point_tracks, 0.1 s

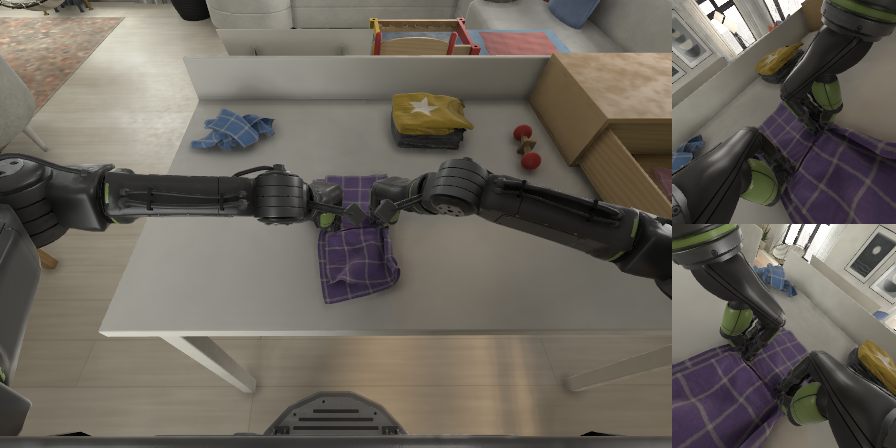R 86 -2 634, -11 61 78, -45 -73 51, 0, tips 12 44 122, 22 53 127, 4 57 123, -13 50 122, -28 51 109. L -6 4 631, 12 60 79, -33 78 -54, 0, tips 13 -45 120, 22 -49 125, 4 -54 123, -12 -46 121, -28 -49 110. Base. Head 0 54. Camera 1377, 0 -59 -81
0: (393.1, 178.9, 0.540)
1: (380.3, 225.6, 0.629)
2: (375.2, 218.3, 0.639)
3: (0.012, 0.044, 0.122)
4: (0.022, 0.053, 0.127)
5: (0.004, 0.057, 0.123)
6: (-0.013, 0.050, 0.122)
7: (-0.028, 0.051, 0.109)
10: (323.5, 183.3, 0.536)
11: (330.4, 229.0, 0.626)
12: (333.8, 221.3, 0.637)
13: (0.013, -0.045, 0.120)
14: (0.022, -0.049, 0.125)
15: (0.004, -0.054, 0.123)
16: (-0.012, -0.046, 0.121)
17: (-0.028, -0.049, 0.110)
base: (0.000, 0.000, 0.000)
head: (0.000, 0.942)

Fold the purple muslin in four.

0: (393.4, 181.0, 0.545)
1: (381.2, 227.4, 0.634)
2: (376.1, 220.2, 0.644)
3: (0.021, 0.080, 0.098)
4: (0.018, 0.024, 0.111)
5: (0.005, 0.050, 0.120)
7: (-0.028, 0.052, 0.109)
10: (322.7, 185.1, 0.540)
11: (329.5, 230.5, 0.630)
12: (332.9, 222.8, 0.640)
13: (0.021, -0.074, 0.102)
14: (0.017, -0.023, 0.111)
15: (0.004, -0.045, 0.119)
16: (-0.013, -0.047, 0.122)
17: (-0.027, -0.049, 0.110)
